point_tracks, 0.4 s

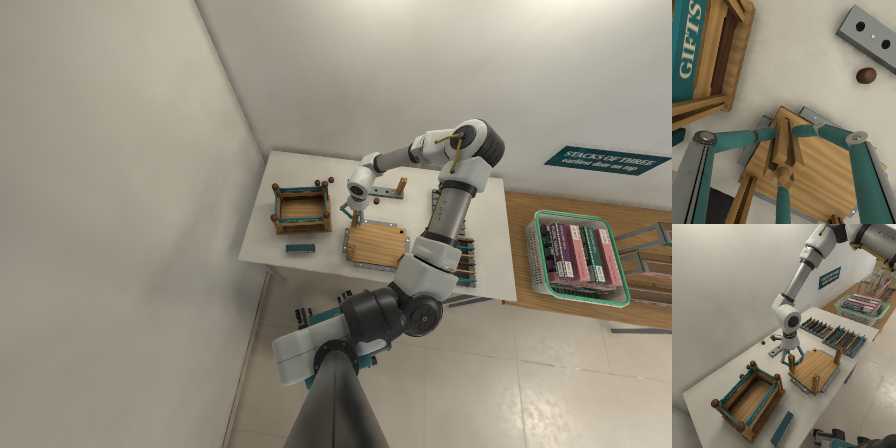R 86 -27 1117, 1 38 92, 99 13 -7, 24, tips 0 -17 198, 17 9 199, -17 8 199. Base. Camera 1133, 0 -38 -92
0: (356.5, 204.5, 1.006)
1: (349.7, 216.2, 1.119)
2: (359.6, 217.5, 1.116)
3: (0.000, -0.017, 0.198)
4: (0.017, 0.009, 0.199)
5: (-0.017, 0.008, 0.199)
base: (0.000, 0.000, 0.000)

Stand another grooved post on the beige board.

0: (357.2, 204.6, 1.008)
1: (352.0, 216.5, 1.120)
2: (358.5, 217.4, 1.118)
3: (0.000, -0.011, 0.196)
4: (0.003, 0.005, 0.194)
5: (-0.003, 0.004, 0.195)
